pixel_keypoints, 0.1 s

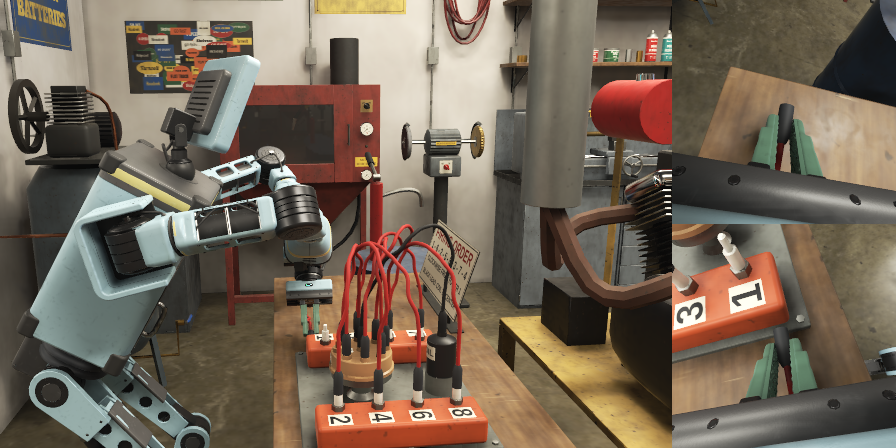R -59 251 1437, 6 86 -50, -100 4 -5, 14. L -108 150 1912, -6 58 81, 99 -4 10, 14. Base. Camera 1407, -1 -98 -22

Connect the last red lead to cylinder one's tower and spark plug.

R471565475477637481469638482 L466523493469559489463560489 B500500500
